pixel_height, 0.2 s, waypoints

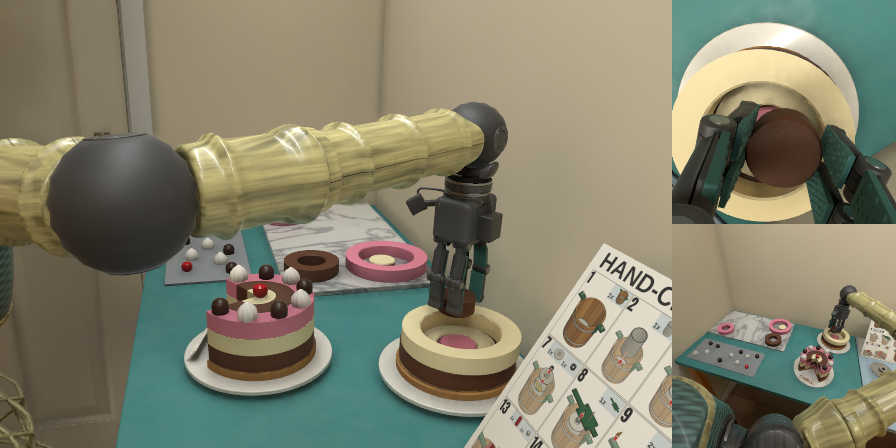R 182 370 801, -1 100 1, 65 0 76, 49. Camera 481, 1 32 95, 100 -2 0

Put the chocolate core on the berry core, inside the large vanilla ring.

R461304103499501500495
